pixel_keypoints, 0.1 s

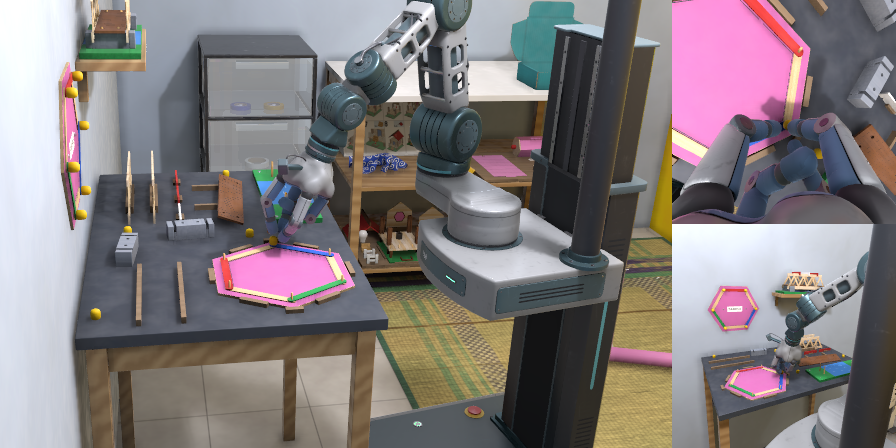R -98 11 1613, -42 86 30, -14 -38 91, 19, tips 0 -18 158, 20 0 158, 0 20 157, 24 0 98. Camera 1442, 4 -93 -38

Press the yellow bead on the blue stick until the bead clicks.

R475428502450516500448503503t500500500i500500500m500500500r500500500
